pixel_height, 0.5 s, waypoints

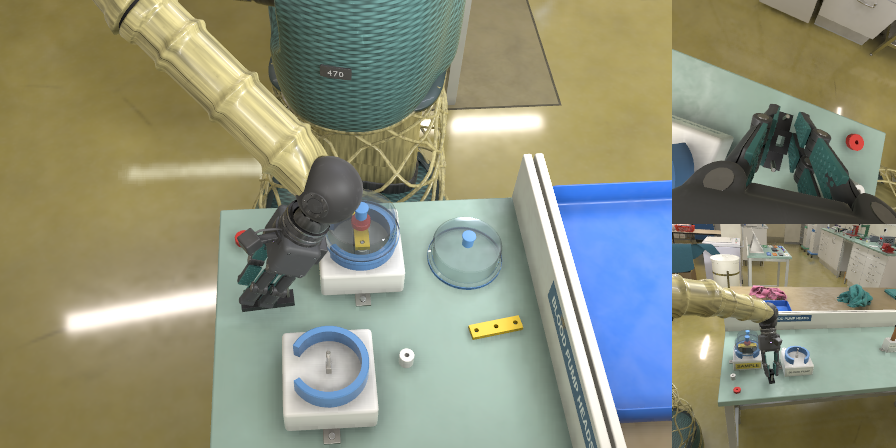R -118 990 636, -46 89 -7, -14 0 99, 23. Camera 1065, 0 80 61, 100 0 0

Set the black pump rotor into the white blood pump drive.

R282287159501431499477
